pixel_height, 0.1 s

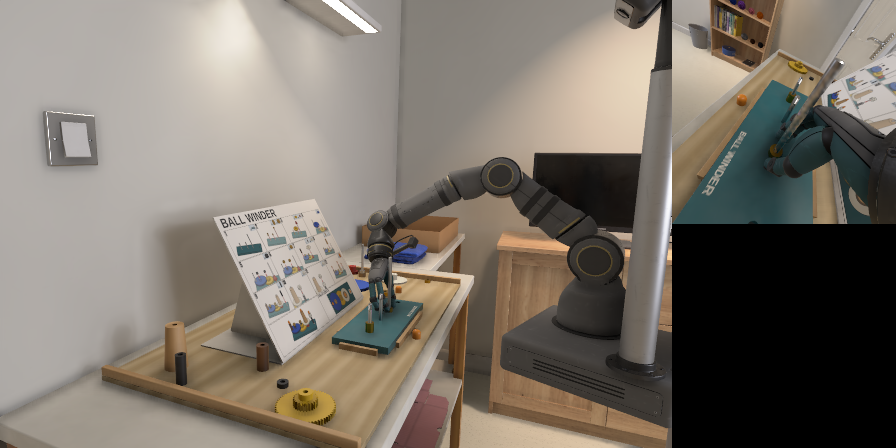R 127 349 1003, 29 93 -20, -57 0 -82, 32, tips 13 18 105, 20 60 105, 6 64 105. Base. Camera 391, 0 15 99, 100 -1 0

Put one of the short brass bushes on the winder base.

R383298056500500500499t500500500i500499501m500498501
